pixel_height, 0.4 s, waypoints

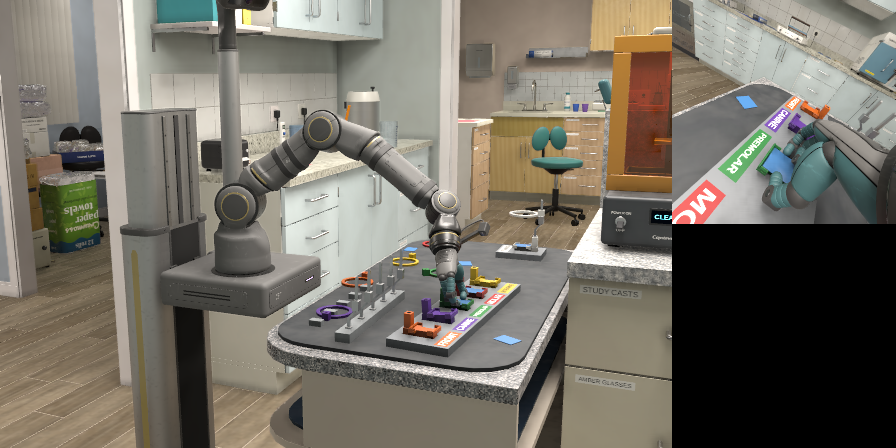R 243 449 1428, 30 94 -15, -45 0 -89, 16, tips 14 18 91, 14 57 92, 5 37 61. Base. Camera 481, 0 19 98, 100 1 0

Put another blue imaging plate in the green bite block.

R460304031500500500506t499495500i500506500m500500499 B500500500
